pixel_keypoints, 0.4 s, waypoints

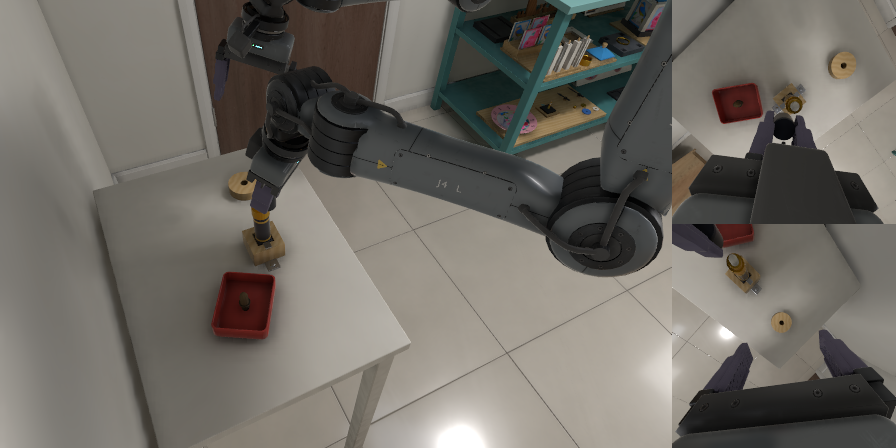R -145 -210 809, -28 69 67, -96 -27 -12, 94. L -109 -44 749, -32 52 79, 38 -69 61, 28. Base. Camera 726, 6 -64 -77

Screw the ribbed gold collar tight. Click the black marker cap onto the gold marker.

R428194517443312513380277512 L438376533426441519419453542 B500500500
